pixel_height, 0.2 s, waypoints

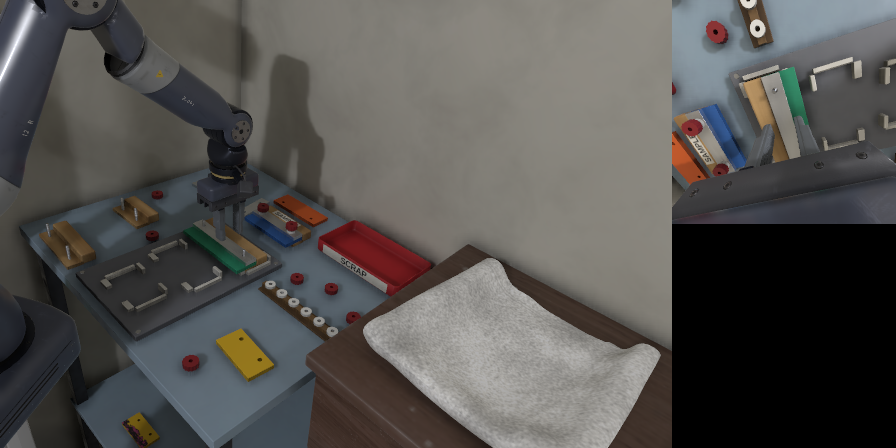R -153 581 862, 1 100 0, -68 0 -73, 31. Camera 652, 6 53 84, 99 -10 0

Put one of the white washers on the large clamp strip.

R243239073500500500500
